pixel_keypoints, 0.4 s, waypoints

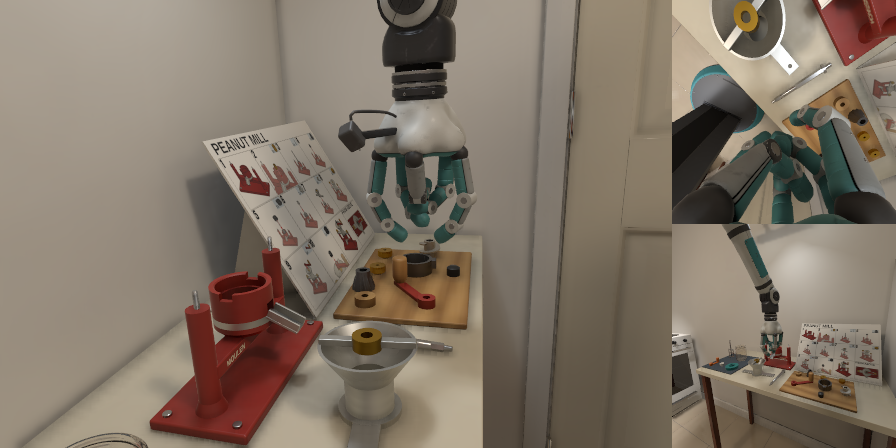R 101 5 565, 6 96 26, 31 -27 91, 19, tips 0 30 93, 23 -7 147, -2 -9 127, 6 -12 111, -23 -7 146. Base. Camera 320, -6 -96 -27

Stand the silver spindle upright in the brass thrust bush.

R587360499586522491592504507t500498507i500500500m490493486r506496486l501500500
